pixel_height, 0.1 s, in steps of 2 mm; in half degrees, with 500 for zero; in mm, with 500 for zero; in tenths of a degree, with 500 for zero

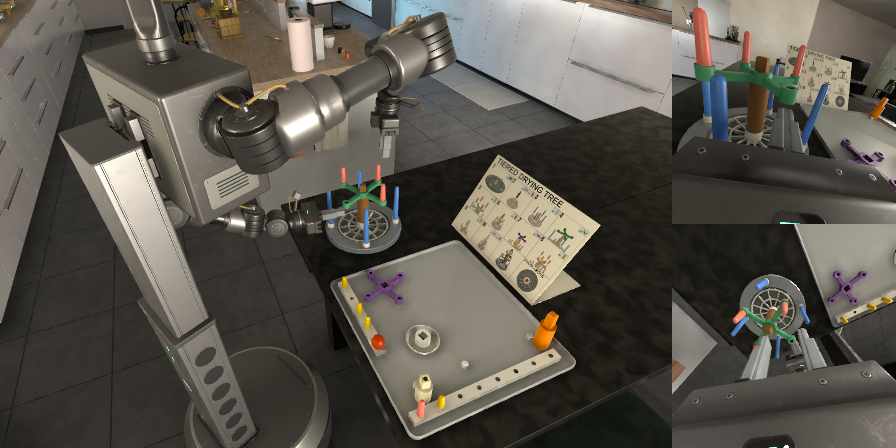R 111 610 1071, -5 100 0, 9 1 -100, 39. L -27 825 1057, 98 0 21, 21 0 -98, 0. Base. Camera 1753, -3 64 77, 100 5 0

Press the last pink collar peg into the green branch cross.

R387160571499493503500 L344210464500500501501 B500500500
